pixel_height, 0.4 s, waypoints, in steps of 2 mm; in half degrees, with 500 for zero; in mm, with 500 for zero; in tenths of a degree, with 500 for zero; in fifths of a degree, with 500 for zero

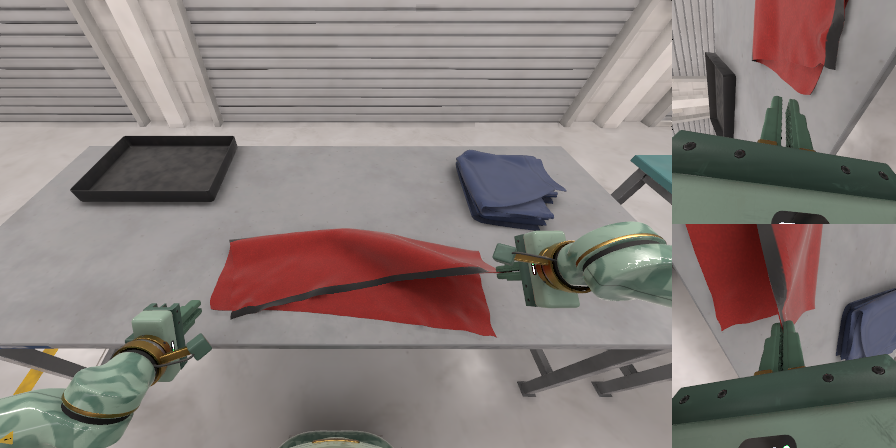R 319 433 258, 0 88 47, -1 -47 88, 2. L -278 495 213, 0 59 81, 0 81 -59, 7. Base. Head 0 49. Camera 1386, 0 75 66, 100 0 0

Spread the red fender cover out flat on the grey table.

R502291461512500501498 L203308439500500499502 B500500500 E499500
